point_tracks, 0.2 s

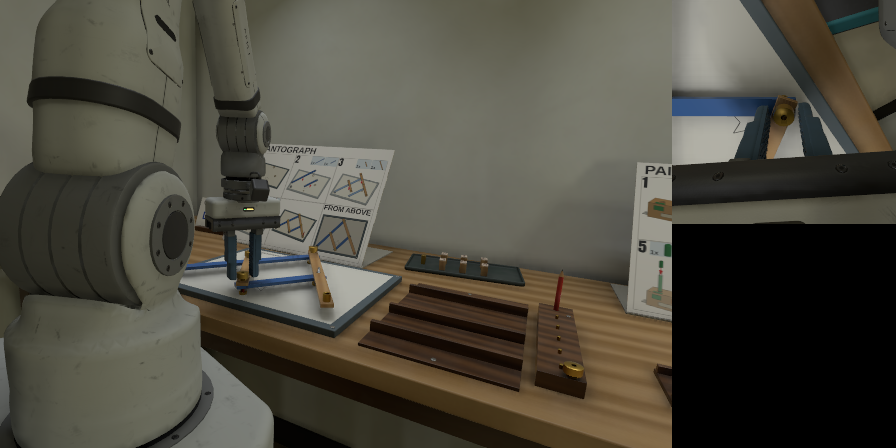R -155 77 664, -5 98 18, -84 5 -54, 27. Camera 1038, 5 -98 -18
0: (242.5, 197.7, 0.642)
1: (255.2, 267.7, 0.676)
2: (228.0, 271.0, 0.651)

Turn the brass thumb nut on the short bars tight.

0: (242.5, 197.6, 0.642)
1: (251.2, 266.1, 0.684)
2: (231.9, 272.7, 0.643)
